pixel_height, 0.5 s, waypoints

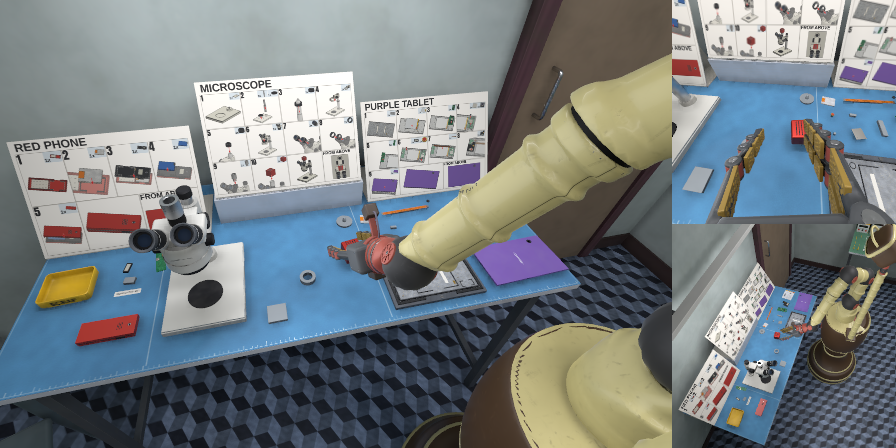R 34 569 525, -29 64 71, 92 0 38, 64. Base. Camera 695, 1 69 72, 100 -1 0

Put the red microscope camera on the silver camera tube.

R362252091499503499500 B500500500
